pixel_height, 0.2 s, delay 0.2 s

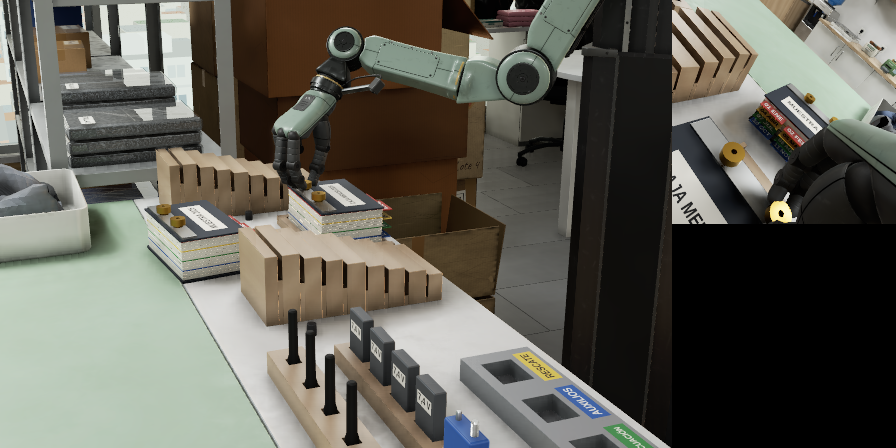R -61 475 1736, 1 100 0, -77 0 -64, 14, tips 19 40 148, 31 73 149, 8 73 149, -13 50 69. Base. Camera 583, 0 31 95, 100 1 0

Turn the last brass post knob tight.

R305179108501563500486t504529488i497486495m499486494r500501498 B500500500
